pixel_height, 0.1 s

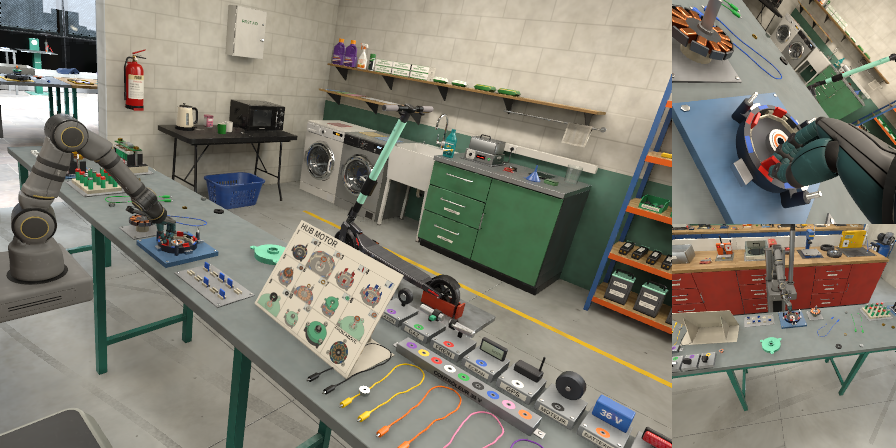R -509 712 1554, 0 100 5, 45 -5 89, 0, tips 13 34 105, 19 46 106, 7 46 105. Base. Camera 773, 5 34 94, 99 -15 0

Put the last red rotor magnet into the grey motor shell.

R165240055t503520491i498489496m498489494
